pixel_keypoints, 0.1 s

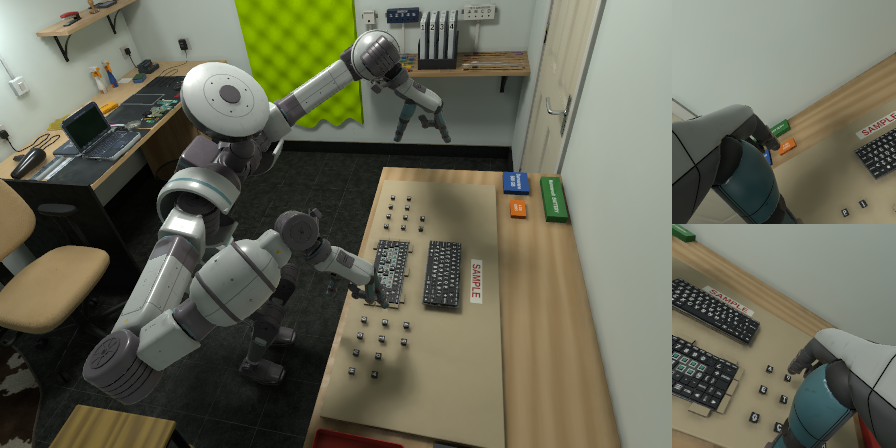R 54 180 1079, 12 74 66, 93 14 -33, 83, tips 21 -14 152, 22 125 154, 9 54 93. L 249 -248 1251, 11 75 65, -97 -6 24, 83, tips 22 14 152, 22 -126 154, 8 -54 93. Camera 964, -11 -75 -65

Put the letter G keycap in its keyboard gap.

R517558501502602500540614502t500503501i499496501m500501500 L586312502569371501602371502t500497501i499504501m500500500
